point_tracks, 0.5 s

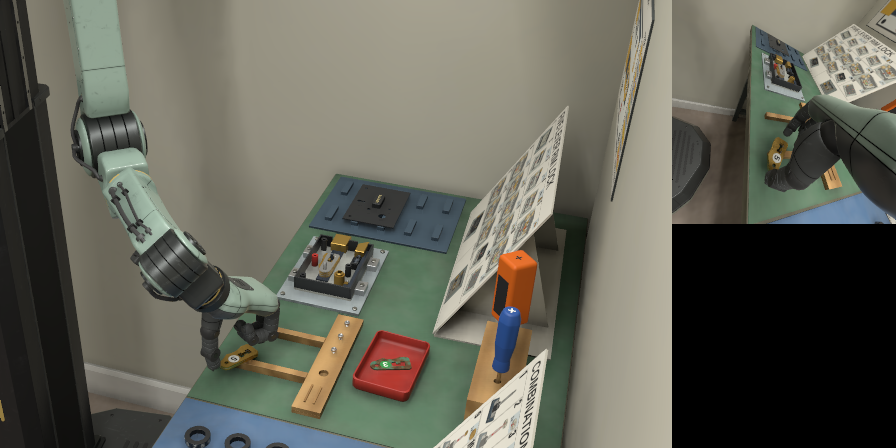R -150 187 1341, -7 82 56, 72 -35 60, 46, tips 20 11 149, 20 100 150, 8 53 90, -13 49 79. Base. Camera 899, 4 -86 -52
0: (237.7, 283.9, 1.273)
1: (219.9, 354.7, 1.321)
2: (253.9, 336.1, 1.360)
3: (0.020, 0.011, 0.149)
4: (0.020, 0.100, 0.150)
5: (0.008, 0.053, 0.090)
6: (-0.013, 0.049, 0.079)
base: (0.000, 0.000, 0.000)

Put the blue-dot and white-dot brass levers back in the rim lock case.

0: (237.3, 293.0, 1.280)
1: (220.1, 363.3, 1.328)
2: (254.0, 344.5, 1.368)
